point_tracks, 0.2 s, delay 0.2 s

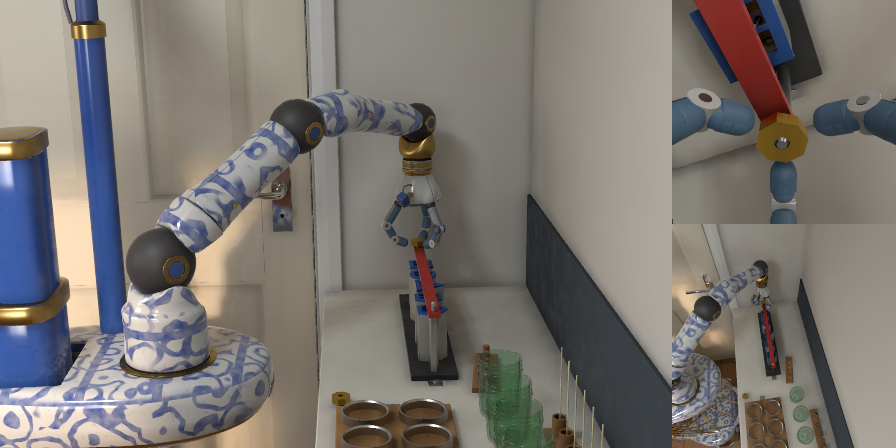R 165 43 2129, 3 97 25, -61 -18 77, 40, tips 0 -28 132, 24 14 132, -25 14 132. Base. Camera 720, -3 -97 -26
0: (416.6, 186.2, 2.099)
1: (427.1, 247.3, 2.106)
2: (407.1, 241.3, 2.152)
3: (0.000, -0.028, 0.132)
4: (0.024, 0.014, 0.132)
5: (-0.025, 0.014, 0.132)
base: (0.000, 0.000, 0.000)

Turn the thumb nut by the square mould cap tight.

0: (416.5, 186.1, 2.098)
1: (430.4, 243.8, 2.129)
2: (403.4, 244.4, 2.129)
3: (0.000, -0.023, 0.132)
4: (0.021, 0.012, 0.132)
5: (-0.021, 0.012, 0.132)
